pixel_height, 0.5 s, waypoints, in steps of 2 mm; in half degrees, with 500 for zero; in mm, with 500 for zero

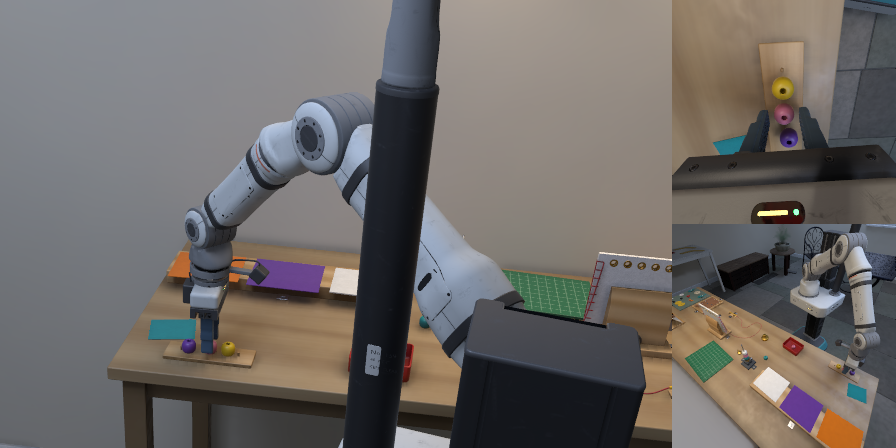R -171 752 1187, 0 100 0, -5 0 -100, 36. Camera 1588, 3 40 92, 100 -7 0

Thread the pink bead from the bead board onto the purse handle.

R209344412500500500464
